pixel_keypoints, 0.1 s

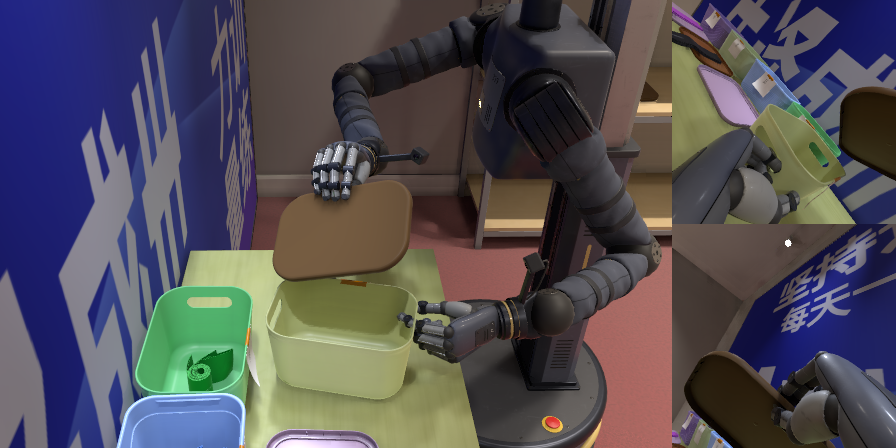R 12 -44 1084, -19 76 -62, -27 -65 -71, 0, tips 16 40 123, 21 53 125, 5 52 124, -12 49 121, -28 50 110. L 114 142 1089, -88 -18 44, 47 -49 73, 3, tips 15 -32 124, 16 -57 126, 6 -43 71, -10 -40 63, -21 -39 57. Camera 814, 1 -83 -56

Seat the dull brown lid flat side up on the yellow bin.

R523402492510489491509476490t500519492i498487494m500497498r500497499l500500500 L645662500574628498569638502t500498499i501502500m500500500r500500500l501500501
